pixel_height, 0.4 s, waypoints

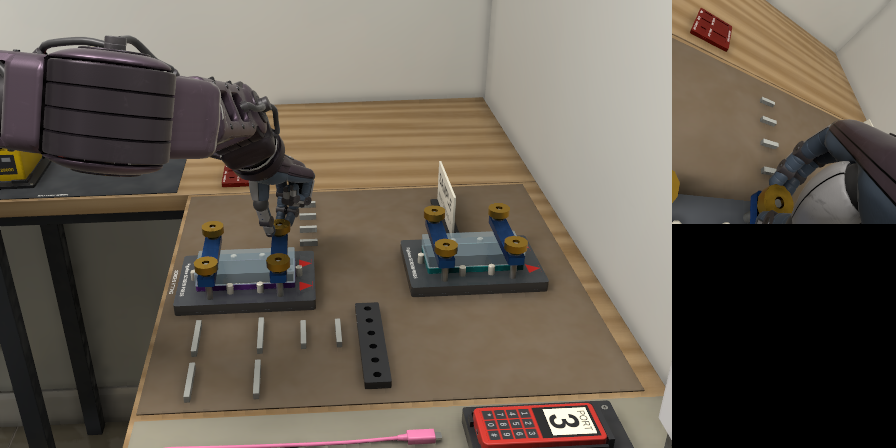R -83 472 875, 0 100 1, 46 0 89, 19, tips 13 24 104, 18 54 105, 6 56 105, -9 36 47, -18 35 43. Base. Camera 537, -1 48 88, 100 2 0

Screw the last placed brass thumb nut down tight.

R277221066500500500511t500493500i500507500m500507500r500499500l500500500 B500500500
